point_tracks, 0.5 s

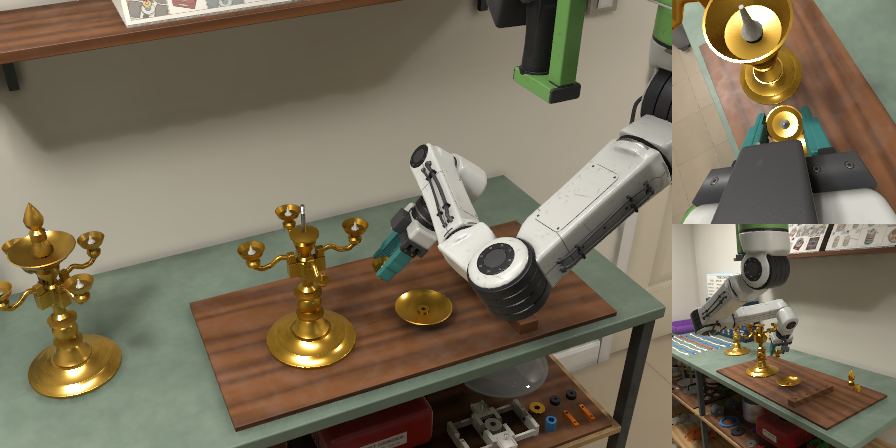R 92 78 1496, -59 70 40, -7 -54 84, 48. Base. Camera 1035, -4 -84 -54
0: (422.7, 219.9, 1.447)
1: (385.0, 274.4, 1.467)
2: (380.8, 253.8, 1.524)
base: (0.000, 0.000, 0.000)

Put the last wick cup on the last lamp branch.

0: (401.5, 217.4, 1.306)
1: (355.8, 267.7, 1.351)
2: (363.6, 249.2, 1.398)
